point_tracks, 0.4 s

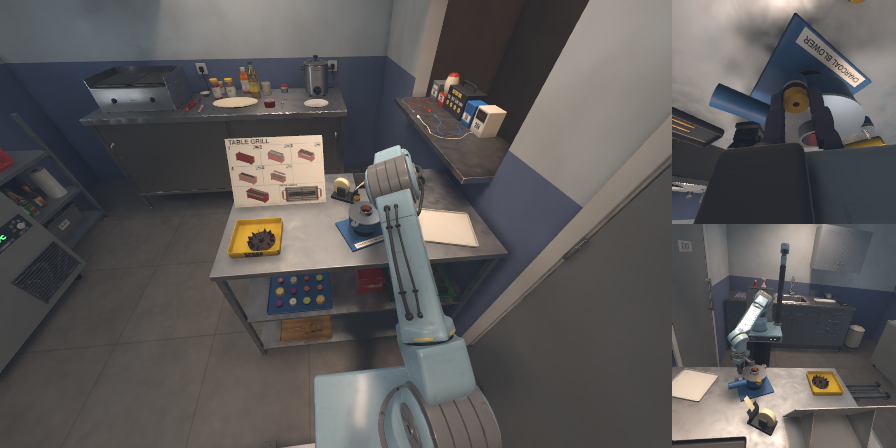R 199 -60 920, 0 71 70, -35 65 -67, 24. Base. Head -6 44. Camera 1582, 0 -72 -70
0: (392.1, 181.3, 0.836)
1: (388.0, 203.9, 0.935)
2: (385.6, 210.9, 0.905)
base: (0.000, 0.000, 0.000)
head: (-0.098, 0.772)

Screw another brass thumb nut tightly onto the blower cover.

0: (394.5, 182.8, 0.831)
1: (393.7, 208.0, 0.919)
2: (384.5, 209.8, 0.912)
